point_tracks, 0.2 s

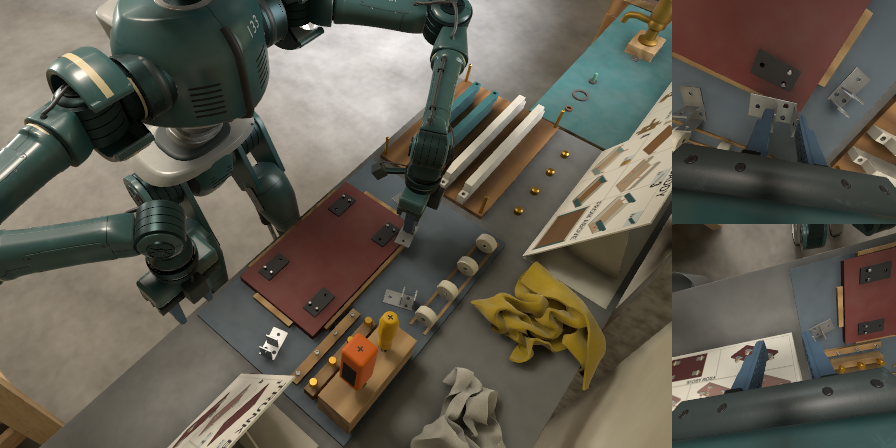R -230 129 844, -2 59 81, 65 -61 46, 44. L 159 -8 1099, -3 59 81, 44 -72 54, 28. Base. Camera 963, 2 -59 -81
0: (175.3, 264.4, 0.747)
1: (176.3, 317.3, 0.829)
2: (207.1, 290.3, 0.859)
10: (420.5, 181.8, 1.002)
11: (415.4, 211.3, 1.112)
12: (407.0, 227.5, 1.086)
base: (0.000, 0.000, 0.000)

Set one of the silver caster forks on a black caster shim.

0: (175.4, 264.3, 0.747)
1: (176.5, 317.2, 0.829)
2: (207.2, 290.2, 0.859)
10: (411.4, 184.0, 1.000)
11: (408.2, 215.7, 1.106)
12: (397.5, 227.1, 1.087)
